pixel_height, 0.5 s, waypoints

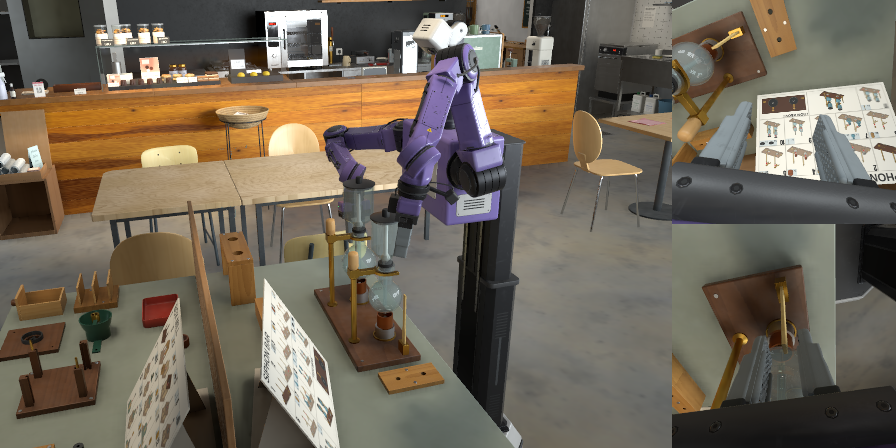R 49 723 1754, 4 99 -14, 96 0 28, 28. L 140 529 1235, -15 99 3, -22 0 -98, 61. Base. Camera 917, -1 36 93, 100 2 0

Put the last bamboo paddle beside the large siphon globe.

R337204308500499499528 L401245388500500500533 B500500500
